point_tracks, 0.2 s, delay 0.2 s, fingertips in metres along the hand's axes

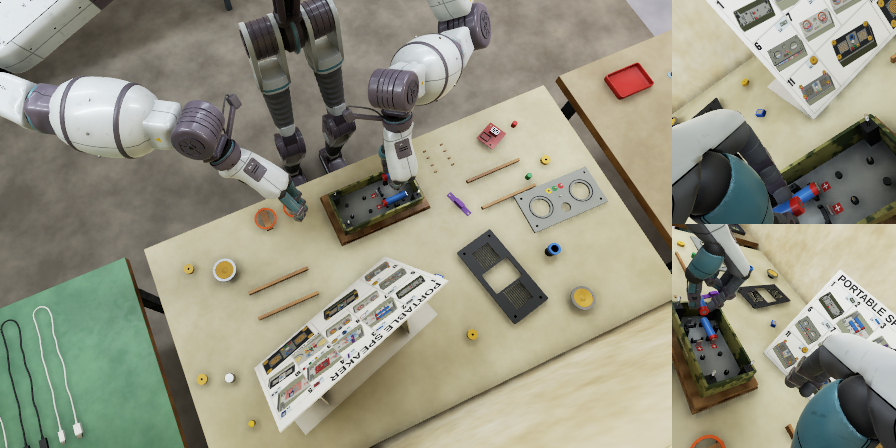R -139 -66 1068, 1 30 95, 86 49 -16, 119, tips 21 -14 152, 30 130 154, 6 130 155. L 133 -121 1163, -5 17 98, -40 -91 13, 2, tips 21 -42 153, 24 -74 155, 9 -55 79. Base. Camera 1185, -1 -31 -95
0: (265.0, 172.3, 0.953)
1: (247.4, 179.0, 1.079)
2: (299.2, 208.6, 1.057)
3 thumb: (0.021, -0.014, 0.152)
4 index: (0.030, 0.130, 0.154)
5 middle: (0.006, 0.130, 0.155)
10: (398.1, 158.7, 1.045)
11: (387.4, 169.3, 1.165)
12: (391.1, 177.4, 1.162)
13 thumb: (0.021, -0.042, 0.153)
14 index: (0.024, -0.074, 0.155)
15 middle: (0.009, -0.055, 0.079)
base: (0.000, 0.000, 0.000)

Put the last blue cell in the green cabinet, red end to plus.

0: (265.1, 171.9, 0.953)
1: (247.6, 178.7, 1.079)
2: (299.4, 208.3, 1.057)
3 thumb: (0.021, -0.013, 0.152)
10: (393.8, 168.8, 1.070)
11: (383.2, 177.5, 1.190)
12: (386.5, 184.9, 1.188)
13 thumb: (0.023, -0.056, 0.149)
14 index: (0.026, -0.060, 0.150)
